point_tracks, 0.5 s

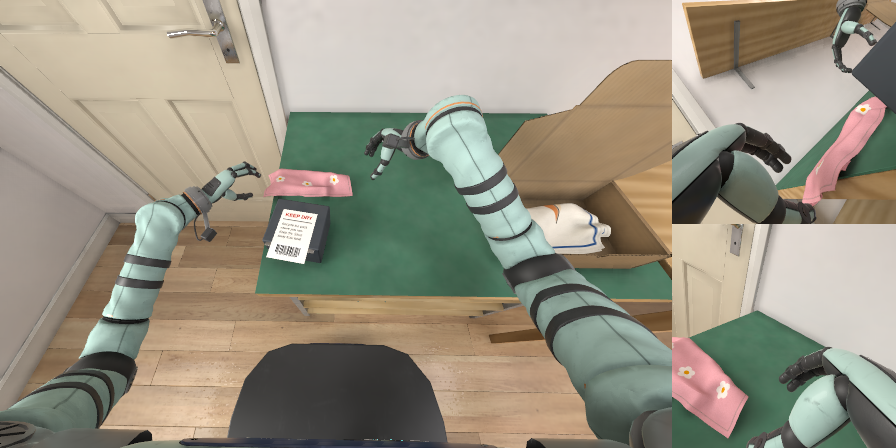R 82 -140 512, -42 48 77, -7 -86 50, 60, tips 13 2 105, 18 75 106, 4 75 105. L -216 -101 578, 51 -8 86, -41 85 32, 45, tips 12 -10 104, 18 -68 105, 4 -68 105. Base. Camera 483, 0 -50 -86
0: (405.8, 117.4, 0.419)
1: (373.7, 175.0, 0.491)
2: (368.4, 149.5, 0.532)
3: (0.013, 0.002, 0.105)
4: (0.018, 0.075, 0.106)
5: (0.004, 0.075, 0.105)
10: (204.3, 179.9, 0.475)
11: (247.8, 195.1, 0.588)
12: (255.1, 172.1, 0.567)
13: (0.012, -0.010, 0.104)
14: (0.018, -0.068, 0.105)
15: (0.004, -0.068, 0.105)
base: (0.000, 0.000, 0.000)

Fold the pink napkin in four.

0: (405.9, 117.4, 0.420)
1: (373.8, 174.9, 0.492)
2: (368.5, 149.6, 0.532)
3: (0.013, 0.003, 0.105)
10: (207.6, 199.2, 0.504)
11: (253.4, 202.8, 0.610)
12: (258.4, 183.1, 0.574)
13: (0.013, -0.011, 0.104)
15: (0.004, -0.068, 0.106)
